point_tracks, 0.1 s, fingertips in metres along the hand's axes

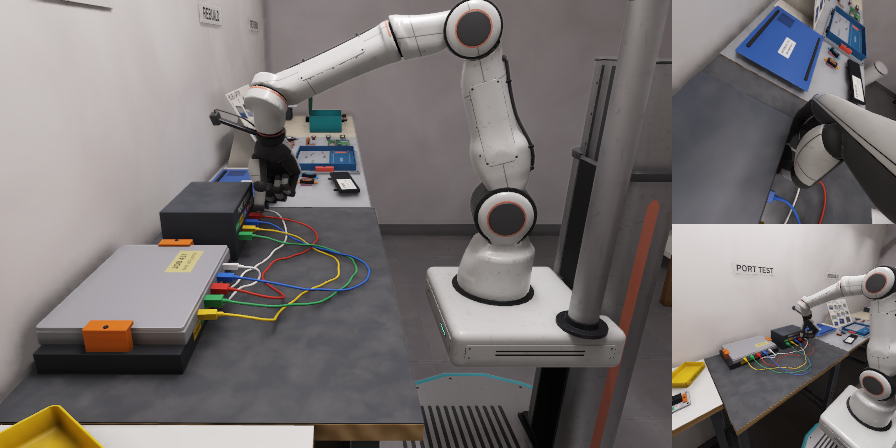R -181 -22 1150, -13 99 10, 8 -9 99, 0, tips 21 56 152, 26 81 156, 9 64 89, -14 61 79, -31 60 72. Base. Camera 417, 0 -94 -35
0: (264.9, 163.7, 1.138)
1: (258.2, 214.2, 1.140)
2: (260.2, 213.6, 1.160)
3 thumb: (0.021, 0.056, 0.152)
4 index: (0.026, 0.081, 0.156)
5 middle: (0.009, 0.064, 0.089)
6 ring: (-0.014, 0.061, 0.079)
7 little: (-0.031, 0.060, 0.072)
base: (0.000, 0.000, 0.000)

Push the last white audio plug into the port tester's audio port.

0: (261.6, 163.3, 1.138)
1: (255.0, 213.8, 1.140)
2: (257.0, 213.2, 1.160)
3 thumb: (0.028, 0.076, 0.142)
4 index: (0.031, 0.060, 0.143)
5 middle: (0.009, 0.065, 0.089)
6 ring: (-0.014, 0.062, 0.079)
